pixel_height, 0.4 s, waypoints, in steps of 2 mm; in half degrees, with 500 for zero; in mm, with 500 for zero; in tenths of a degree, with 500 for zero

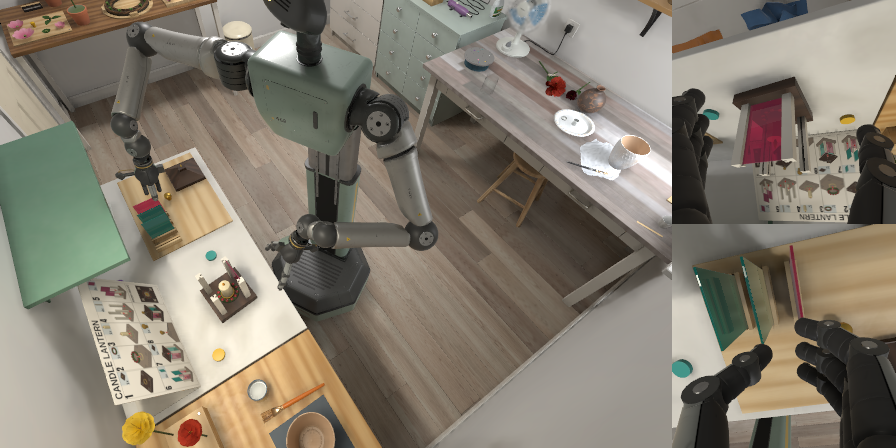R -654 1125 835, -13 99 -10, -47 3 88, 20, tips 0 -20 145, 23 18 147, 0 18 147, -23 18 146. L -164 1135 545, -48 86 -15, 24 -4 -97, 126, tips 0 76 145, 23 -74 147, 0 -74 147, -23 -74 147. Base. Camera 2105, 3 84 53, 100 -3 0

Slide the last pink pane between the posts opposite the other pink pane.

R142194484502488501501t500500500i500500500m500500500r500500500 L277265485i500500500m500500500r500500500 B500500500
